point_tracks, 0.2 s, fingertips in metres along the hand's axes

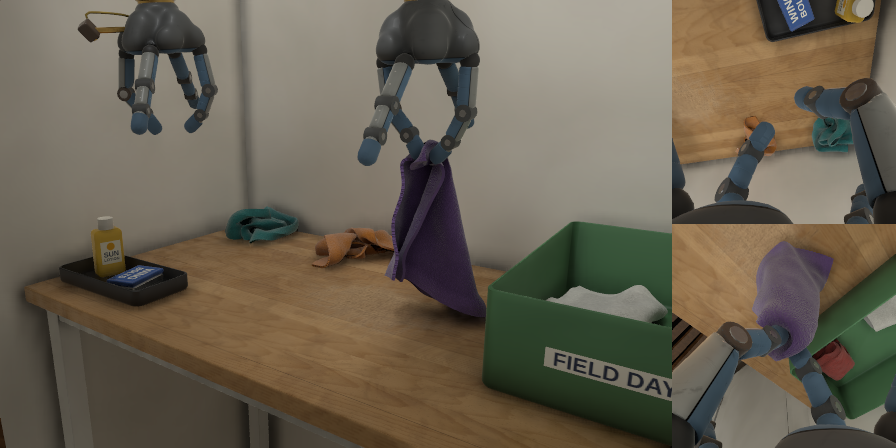R 116 -99 733, 4 95 30, 83 14 -54, 4, tips 0 -7 178, 146 0 157, 0 16 180, -146 0 158. L -263 -163 906, 5 95 31, -100 4 4, 36, tips 0 28 179, 146 0 158, 0 -28 179, -145 0 158. Base. Camera 339, 0 -97 -25
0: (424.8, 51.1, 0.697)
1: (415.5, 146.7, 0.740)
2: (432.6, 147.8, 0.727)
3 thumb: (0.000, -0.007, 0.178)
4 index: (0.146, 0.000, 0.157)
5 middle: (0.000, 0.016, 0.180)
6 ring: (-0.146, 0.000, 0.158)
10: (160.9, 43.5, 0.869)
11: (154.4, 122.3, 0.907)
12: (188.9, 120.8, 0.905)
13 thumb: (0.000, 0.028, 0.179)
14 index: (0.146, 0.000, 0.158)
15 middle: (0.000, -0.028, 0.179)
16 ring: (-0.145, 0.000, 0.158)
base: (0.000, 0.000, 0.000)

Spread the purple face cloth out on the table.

0: (418.5, 38.6, 0.699)
1: (412.2, 134.3, 0.743)
2: (426.2, 135.1, 0.733)
3 thumb: (0.000, -0.003, 0.176)
4 index: (0.146, 0.000, 0.158)
5 middle: (0.000, 0.009, 0.177)
6 ring: (-0.146, 0.000, 0.157)
10: (161.0, 43.4, 0.869)
11: (154.5, 122.2, 0.907)
12: (189.0, 120.7, 0.905)
16 ring: (-0.146, 0.000, 0.158)
